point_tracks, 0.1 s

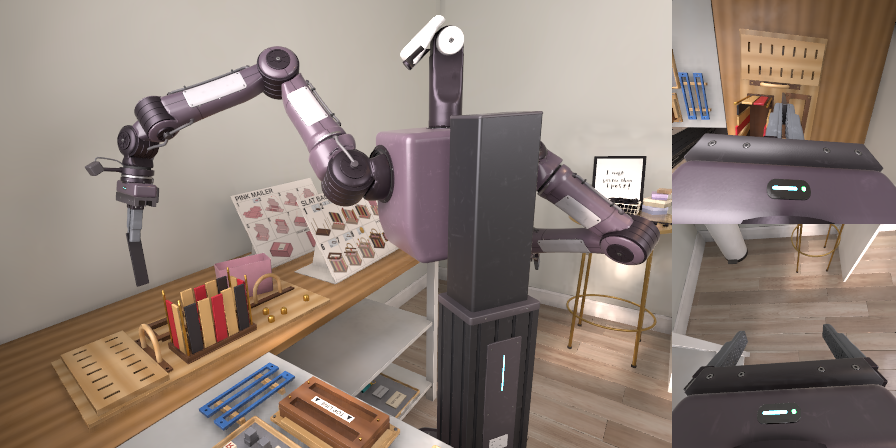R 638 136 1384, 44 53 73, 81 12 -58, 110. L -456 27 891, -11 99 11, -73 -16 67, 5. Base. Camera 542, -6 -96 -27
0: (513.0, 245.3, 1.297)
1: (497.6, 258.8, 1.422)
2: (537.5, 265.2, 1.347)
10: (135.6, 181.6, 0.877)
11: (130.8, 233.9, 0.899)
12: (135.0, 235.8, 0.882)
base: (0.000, 0.000, 0.000)

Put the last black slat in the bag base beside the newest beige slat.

0: (513.2, 245.4, 1.297)
1: (497.8, 258.8, 1.422)
2: (537.6, 265.3, 1.347)
10: (157.4, 181.8, 0.885)
11: (153.0, 233.8, 0.905)
12: (156.7, 235.3, 0.891)
